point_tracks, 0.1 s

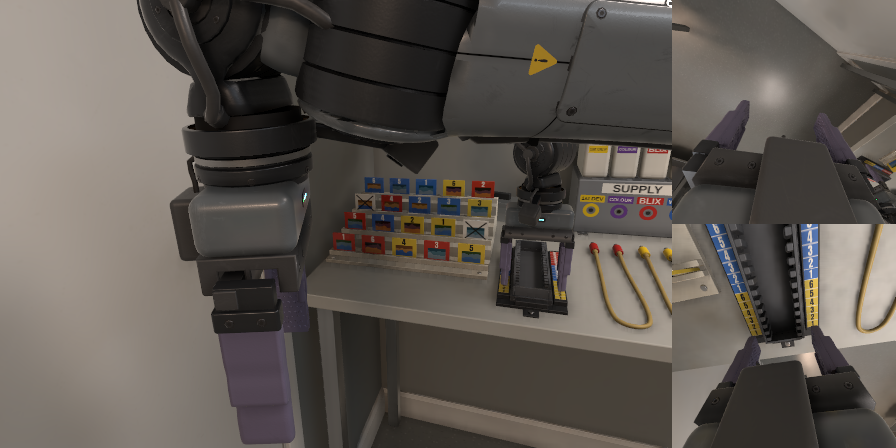R 323 90 726, 4 96 28, 93 7 -37, 74. L -36 87 286, 6 94 34, 2 -34 94, 94. Base. Camera 397, -6 -94 -34
0: (538.1, 206.7, 0.693)
1: (501.0, 274.3, 0.744)
2: (563.7, 280.8, 0.709)
10: (255.9, 177.2, 0.245)
11: (289.2, 311.4, 0.339)
12: (263.9, 425.8, 0.232)
base: (0.000, 0.000, 0.000)

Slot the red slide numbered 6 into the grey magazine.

0: (532.3, 183.1, 0.686)
1: (489.0, 251.8, 0.743)
2: (564.9, 258.5, 0.702)
10: (255.9, 177.2, 0.246)
11: (289.2, 311.4, 0.340)
12: (263.9, 425.6, 0.232)
